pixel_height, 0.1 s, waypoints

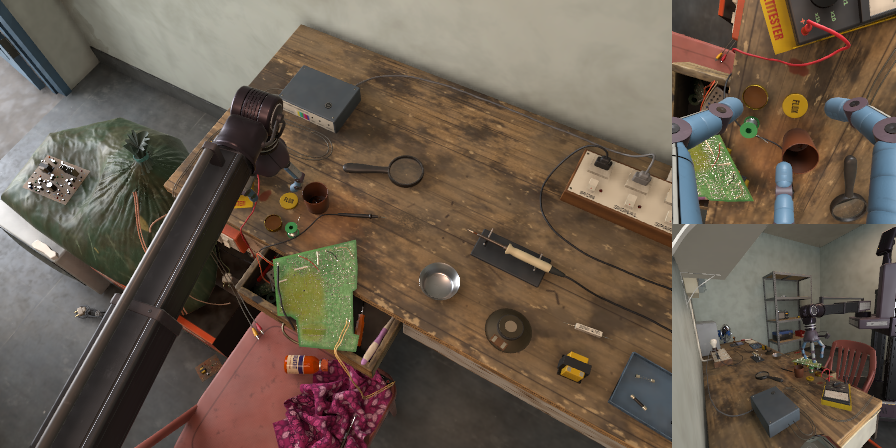R -228 938 598, -11 99 6, 70 4 71, 82, tips 0 -49 147, 42 24 146, -42 24 146. Camera 1059, -9 88 46, 100 10 0

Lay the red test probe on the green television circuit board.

R277180122495544500501t500500500i501500500m499500500
